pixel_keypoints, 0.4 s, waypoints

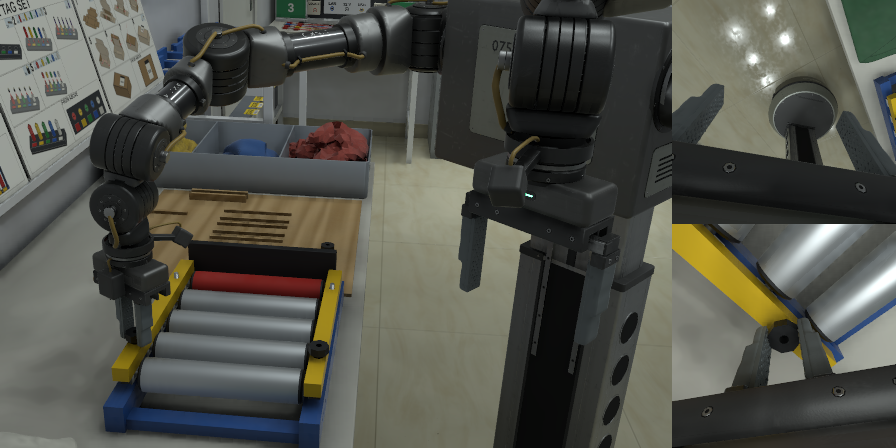R -293 159 1111, -3 92 39, 81 26 -53, 27. L 167 68 671, -3 92 39, -68 -31 66, 110. Base. Camera 691, 3 -92 -39

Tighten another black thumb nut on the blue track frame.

R294549500287650503315670496 L706421500 B500500500
